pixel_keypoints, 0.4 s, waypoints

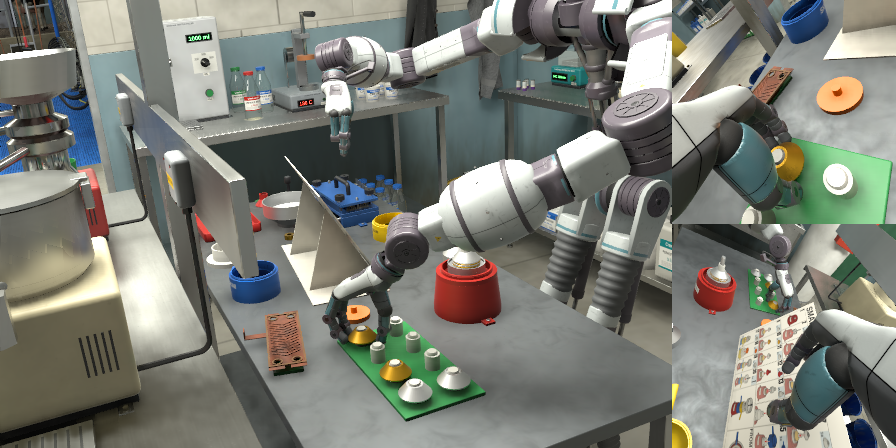R 23 -206 1806, 9 94 34, -11 35 -93, 26, tips 22 26 153, 22 90 155, 9 54 92. L 54 226 1401, 9 94 33, 92 5 -39, 55, tips 22 -19 153, 34 -94 154, 9 -95 154. Base. Camera 716, -9 -94 -34

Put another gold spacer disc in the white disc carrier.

R504315500508379502507386498t500500500i500500500m500500500 L520579498538662501511656496t500496500i500503500m500501500 B500500500
